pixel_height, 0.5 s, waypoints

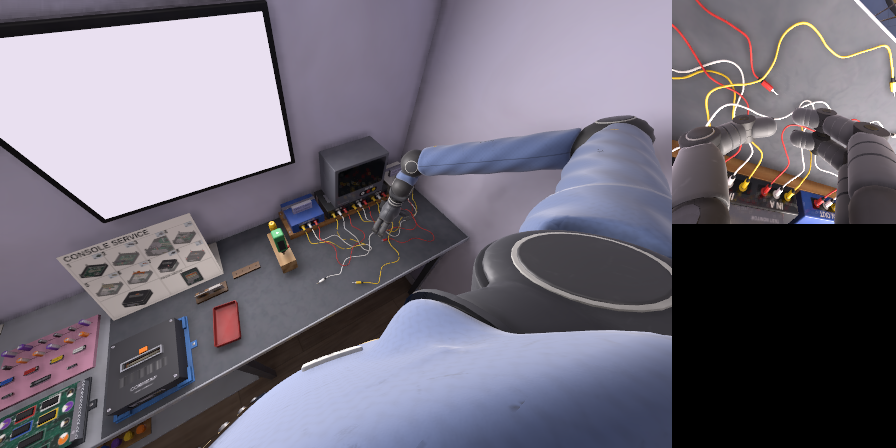R 205 821 610, -14 99 0, -58 -8 -81, 16, tips 0 -20 159, 15 19 160, -15 19 160. Base. Head -29 52. Camera 926, 0 79 62, 100 0 0

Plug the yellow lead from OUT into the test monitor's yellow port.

R364268083507455496501t500500500i500500500m500500500 E499500
